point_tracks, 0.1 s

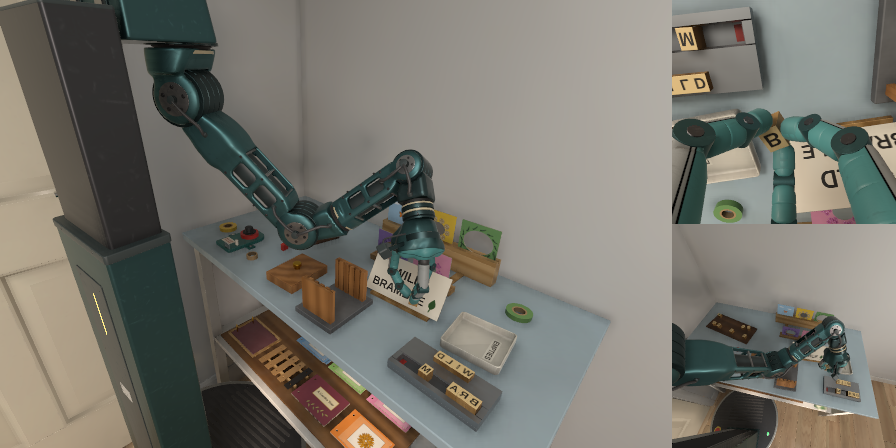R 151 136 713, -3 91 41, -14 -40 90, 14, tips 0 -19 153, 5 3 151, -18 10 152. Camera 538, 2 -91 -42
0: (417.0, 236.8, 0.665)
1: (412.7, 295.3, 0.698)
2: (407.0, 285.4, 0.729)
3: (0.000, -0.019, 0.153)
4: (0.005, 0.003, 0.151)
5: (-0.018, 0.010, 0.152)

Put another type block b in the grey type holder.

0: (420.4, 263.5, 0.624)
1: (413.5, 321.3, 0.665)
2: (412.0, 314.5, 0.683)
3: (0.000, -0.016, 0.151)
4: (0.003, 0.003, 0.150)
5: (-0.013, 0.009, 0.150)
